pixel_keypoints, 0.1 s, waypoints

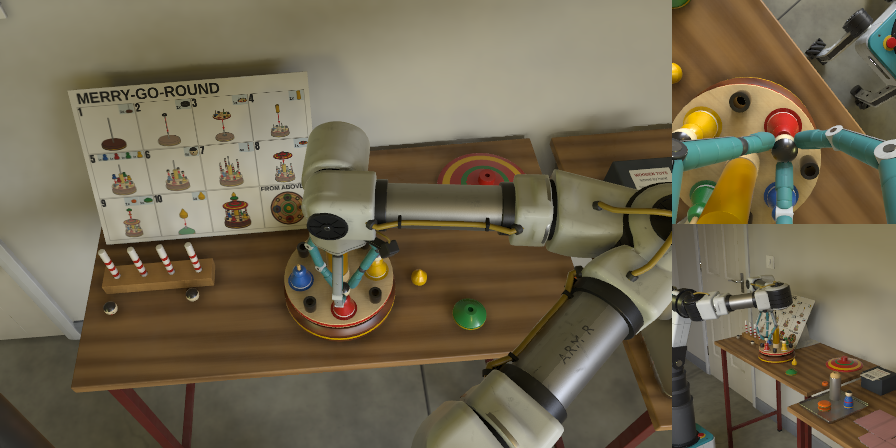R 10 100 973, 3 61 79, -91 34 -22, 18, tips 0 -15 198, 14 8 199, -13 8 199. Base. Camera 979, -4 -58 -81

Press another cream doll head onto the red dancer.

R503532508512593505499601508t500510497i485491494m513493495 B500500500
